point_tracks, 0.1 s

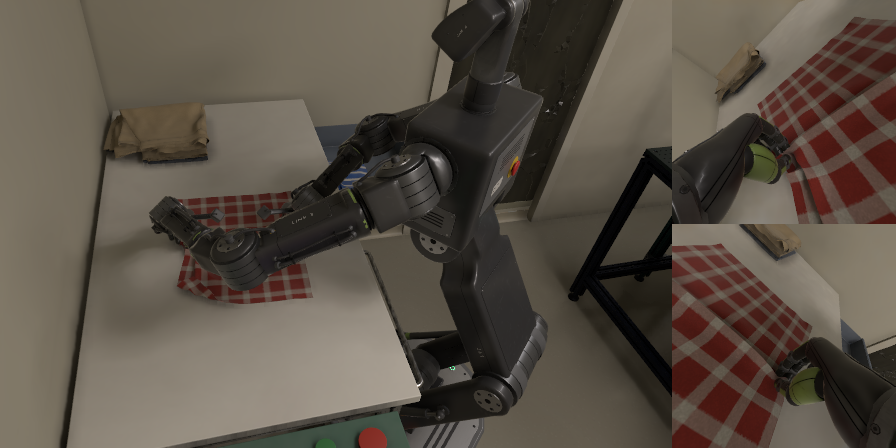R -119 31 1376, -7 74 67, -28 -66 70, 0, tips 17 42 123, 22 56 125, 4 55 124, -13 51 122, -27 53 110. L -378 49 1332, -7 73 68, 16 69 -71, 0, tips 13 -44 121, 21 -58 124, 4 -59 124, -13 -56 122, -28 -59 109. Base. Camera 1759, 6 -75 -66
0: (291.0, 199.8, 1.296)
1: (291.0, 237.1, 1.369)
2: (289.4, 232.0, 1.383)
3: (0.017, 0.042, 0.123)
4: (0.022, 0.056, 0.125)
5: (0.004, 0.055, 0.124)
6: (-0.013, 0.051, 0.122)
7: (-0.027, 0.053, 0.110)
10: (182.1, 207.3, 1.250)
11: (187.9, 244.9, 1.325)
12: (188.2, 239.4, 1.339)
13: (0.013, -0.044, 0.121)
14: (0.021, -0.058, 0.124)
15: (0.004, -0.059, 0.124)
16: (-0.013, -0.056, 0.122)
17: (-0.028, -0.059, 0.109)
base: (0.000, 0.000, 0.000)

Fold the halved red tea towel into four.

0: (290.7, 200.4, 1.297)
1: (290.9, 237.7, 1.371)
2: (289.3, 232.6, 1.385)
3: (0.017, 0.059, 0.116)
4: (0.020, 0.044, 0.121)
5: (0.005, 0.051, 0.122)
10: (182.5, 208.7, 1.252)
11: (188.2, 246.4, 1.326)
12: (188.6, 240.9, 1.341)
13: (0.017, -0.056, 0.116)
14: (0.020, -0.048, 0.121)
15: (0.005, -0.054, 0.123)
16: (-0.013, -0.055, 0.122)
17: (-0.028, -0.056, 0.109)
